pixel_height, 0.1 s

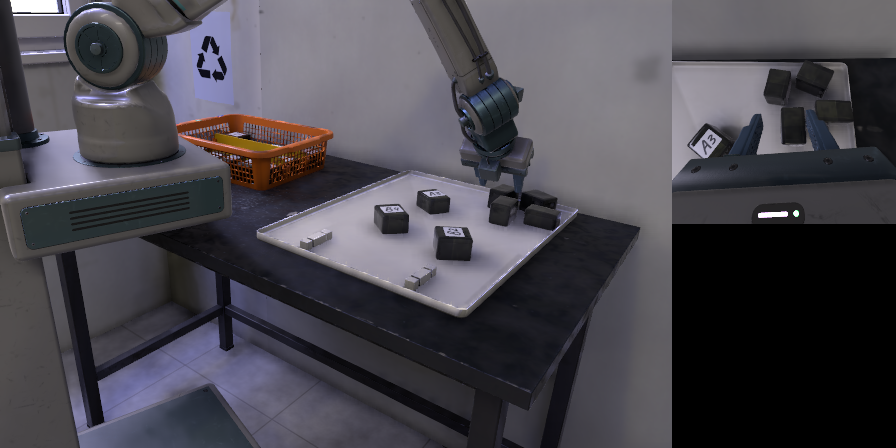R 310 297 943, 36 71 60, 86 1 -52, 54. Base. Camera 379, 1 38 92, 100 -3 0

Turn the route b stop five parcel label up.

R505182081501505499500
